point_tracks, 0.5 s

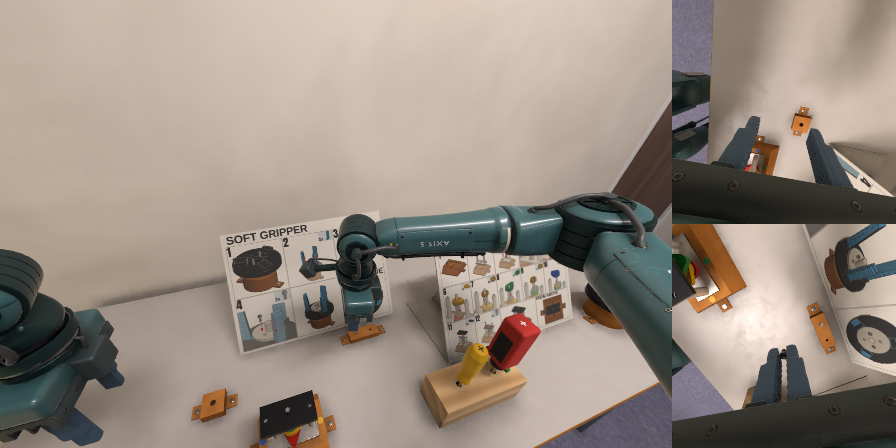R 34 198 493, 0 84 54, -7 -54 84, 8. L -307 236 317, -2 85 53, -29 -51 81, 53. Base. Head -8 32. Camera 597, 0 -85 -53
0: (354.3, 278.0, 0.428)
1: (352.6, 326.7, 0.481)
2: (350.8, 314.7, 0.504)
10: (43.2, 351.8, 0.253)
11: (112.5, 375.6, 0.346)
12: (84.6, 438.8, 0.287)
base: (0.000, 0.000, 0.000)
head: (-0.139, 0.557)

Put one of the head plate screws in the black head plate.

0: (309.3, 338.8, 0.342)
1: (314.5, 387.5, 0.398)
2: (312.3, 374.9, 0.414)
10: (43.5, 351.9, 0.253)
11: (112.7, 375.7, 0.346)
12: (84.9, 438.8, 0.287)
head: (-0.139, 0.560)
